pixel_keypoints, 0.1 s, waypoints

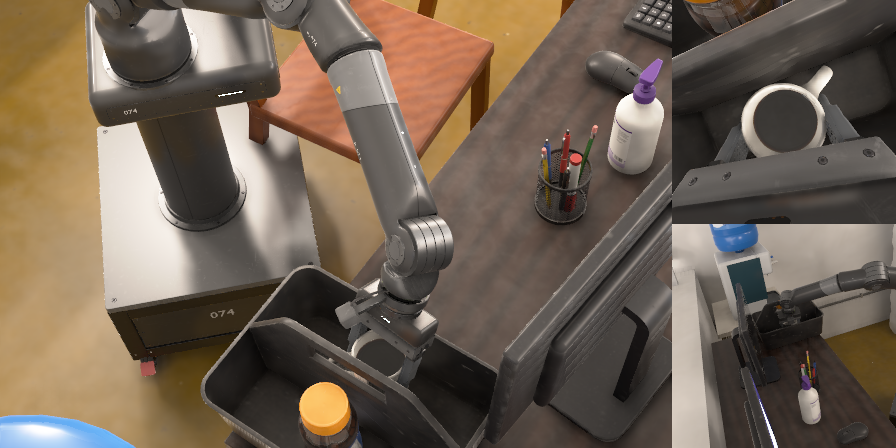R 59 202 1530, -22 78 59, -74 -52 42, 78. Camera 1467, -9 -55 -83

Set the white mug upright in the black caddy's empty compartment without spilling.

R562623504565743505518689503
